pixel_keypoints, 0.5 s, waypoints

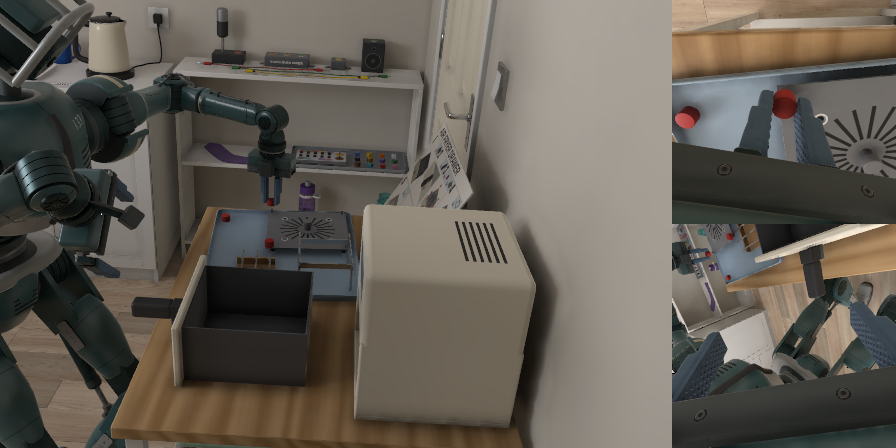R -327 15 1077, 13 33 94, -8 94 -32, 110. L -163 -64 1804, -6 89 45, 96 17 -22, 20. Base. Camera 1587, 5 -90 -44

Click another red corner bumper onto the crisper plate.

R246471500 L436404503438471504431469501 B500500500
